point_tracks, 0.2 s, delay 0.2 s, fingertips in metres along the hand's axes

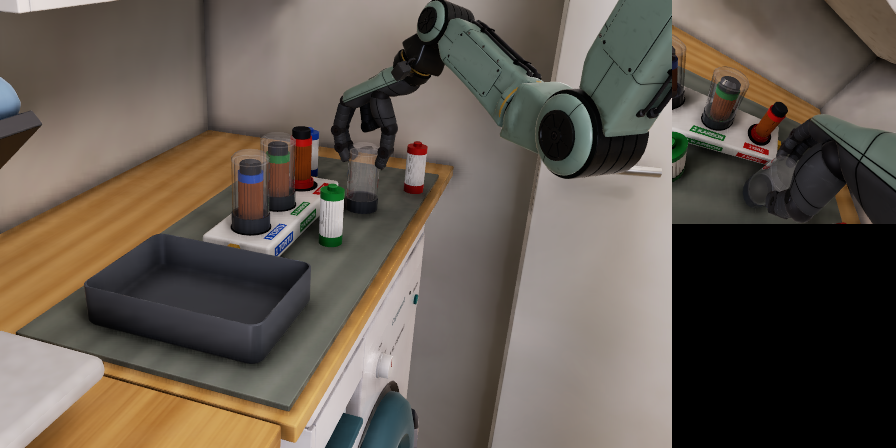R 48 -121 1173, -5 91 40, -78 -29 56, 48, tips 19 20 148, 31 87 150, 8 87 150, -13 52 67. Camera 474, 4 -91 -41
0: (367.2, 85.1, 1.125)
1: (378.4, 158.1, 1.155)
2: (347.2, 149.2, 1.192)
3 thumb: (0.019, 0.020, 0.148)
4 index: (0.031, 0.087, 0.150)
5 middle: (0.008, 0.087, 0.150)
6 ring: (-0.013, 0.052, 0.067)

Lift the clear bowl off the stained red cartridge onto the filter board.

0: (367.1, 87.0, 1.127)
1: (375.0, 158.8, 1.160)
2: (350.4, 151.8, 1.190)
3 thumb: (0.021, 0.041, 0.145)
4 index: (0.029, 0.075, 0.147)
5 middle: (0.008, 0.077, 0.146)
